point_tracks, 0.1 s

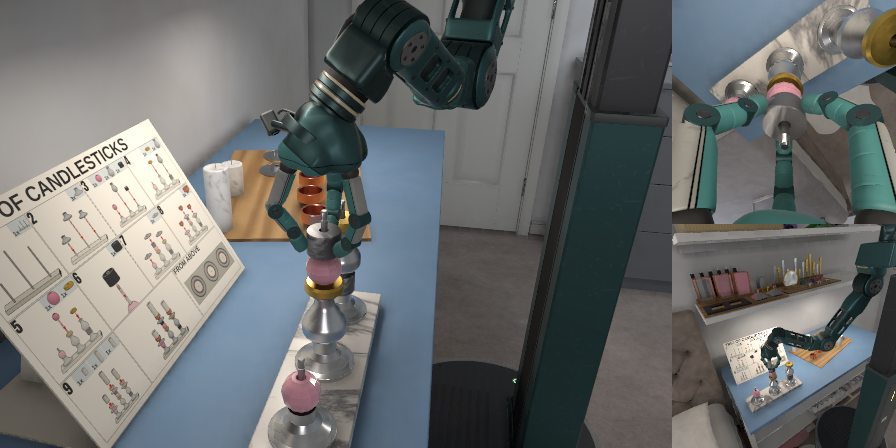R -15 15 670, -1 89 45, 96 -11 25, 38, tips 0 -27 152, 24 14 152, -24 14 152. Base. Camera 1285, 1 -89 -45
0: (322.7, 138.7, 0.616)
1: (298.5, 238.8, 0.662)
2: (345.8, 233.1, 0.677)
3: (0.000, -0.027, 0.152)
4: (0.024, 0.014, 0.152)
5: (-0.024, 0.014, 0.152)
base: (0.000, 0.000, 0.000)

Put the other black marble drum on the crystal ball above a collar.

0: (322.6, 131.7, 0.612)
1: (297.4, 233.1, 0.658)
2: (346.7, 227.2, 0.673)
3: (0.000, -0.029, 0.152)
4: (0.025, 0.015, 0.152)
5: (-0.025, 0.015, 0.152)
